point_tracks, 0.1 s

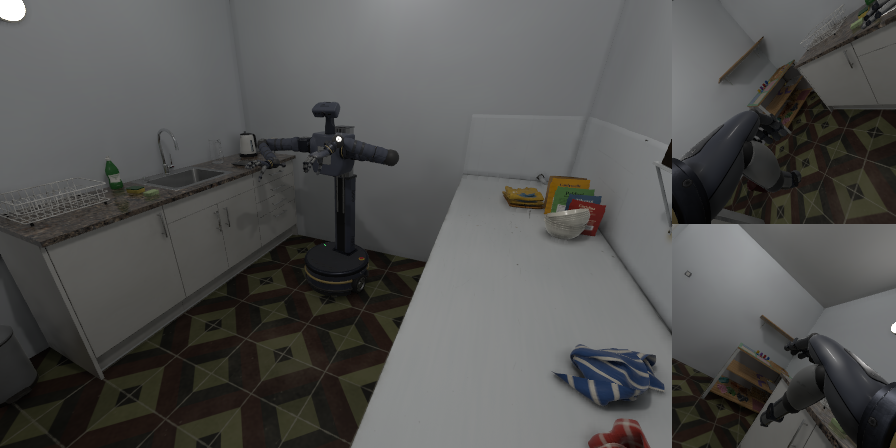R -511 -314 1905, -38 82 -42, -28 -54 -79, 96, tips 15 -12 123, 21 106 124, 4 107 125, -13 106 121, -27 101 104. L -135 -292 1681, -26 94 22, 86 12 50, 60, tips 15 -9 124, 21 -84 125, 4 -85 125, -12 -85 122, -28 -87 110. Base. Camera 1525, -1 -91 -41
0: (263.0, 159.2, 1.956)
1: (258.3, 179.2, 1.951)
2: (249.1, 166.8, 1.859)
3: (0.015, -0.012, 0.123)
4: (0.021, 0.106, 0.124)
5: (0.004, 0.107, 0.125)
6: (-0.013, 0.106, 0.121)
7: (-0.027, 0.101, 0.104)
10: (316.1, 148.8, 1.654)
11: (317.1, 171.8, 1.701)
12: (304.2, 168.8, 1.660)
13: (0.015, -0.009, 0.124)
14: (0.021, -0.084, 0.125)
15: (0.004, -0.085, 0.125)
16: (-0.012, -0.085, 0.122)
17: (-0.028, -0.087, 0.110)
base: (0.000, 0.000, 0.000)

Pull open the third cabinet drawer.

0: (263.0, 159.1, 1.956)
1: (258.3, 179.1, 1.951)
2: (249.2, 166.8, 1.859)
6: (-0.013, 0.107, 0.121)
7: (-0.028, 0.104, 0.102)
10: (316.1, 148.8, 1.654)
11: (317.1, 171.7, 1.701)
12: (304.2, 168.7, 1.661)
13: (0.015, -0.010, 0.124)
14: (0.021, -0.085, 0.125)
base: (0.000, 0.000, 0.133)
